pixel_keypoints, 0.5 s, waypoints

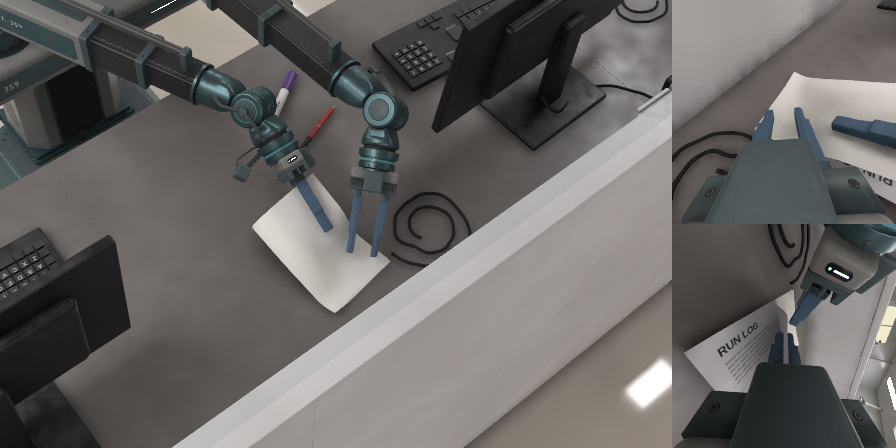R -19 1 1876, 51 85 10, 27 -5 -96, 2. L 46 42 1866, -17 99 3, -98 -17 5, 30. Camera 1630, 4 -53 -84

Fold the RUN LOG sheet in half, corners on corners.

R452412500484500506492498494 L536444502510541509538548508
